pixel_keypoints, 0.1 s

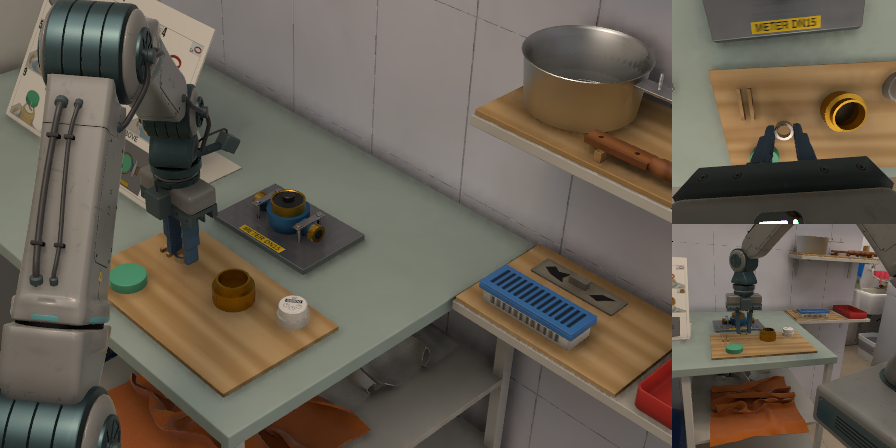R -217 36 1584, -1 82 57, 71 40 -57, 26. Base. Camera 1786, 2 -82 -57

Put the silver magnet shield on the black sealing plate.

R352385494349486493367504495 B500500500
